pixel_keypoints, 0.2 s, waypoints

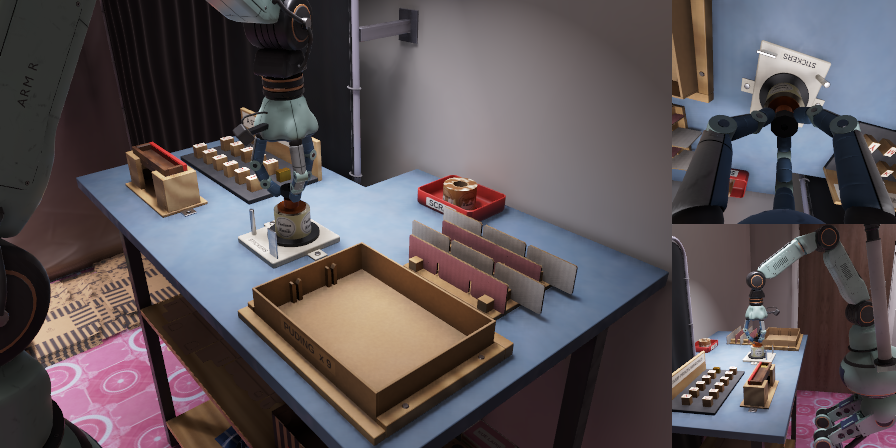R -72 -56 933, 3 88 47, -40 -42 81, 25, tips 0 -20 146, 18 10 146, -18 11 146. Base. Camera 481, -3 -88 -47

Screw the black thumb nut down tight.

R449335500453451506455439495t500516493i481490490m519487489 B500500500
